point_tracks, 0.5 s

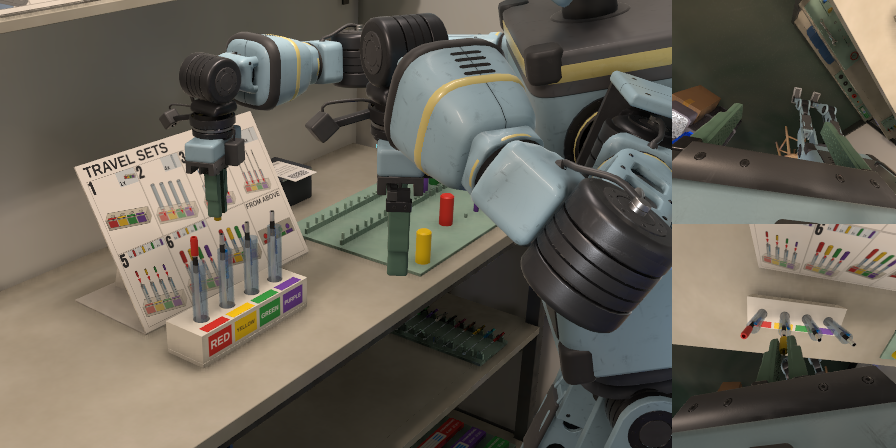R -187 -27 1501, 0 92 39, 29 -38 88, 11. L 66 17 1033, -1 92 40, 5 -40 92, 110. Base. Camera 807, 1 -92 -40
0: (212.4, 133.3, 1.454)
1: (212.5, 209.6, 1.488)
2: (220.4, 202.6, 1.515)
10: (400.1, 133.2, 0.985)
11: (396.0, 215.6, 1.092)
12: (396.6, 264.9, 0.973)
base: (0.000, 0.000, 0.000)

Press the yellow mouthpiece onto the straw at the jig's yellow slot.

0: (216.3, 145.3, 1.459)
1: (217.1, 219.8, 1.497)
2: (222.0, 215.1, 1.515)
10: (400.1, 133.3, 0.985)
11: (396.0, 215.7, 1.092)
12: (396.6, 265.0, 0.973)
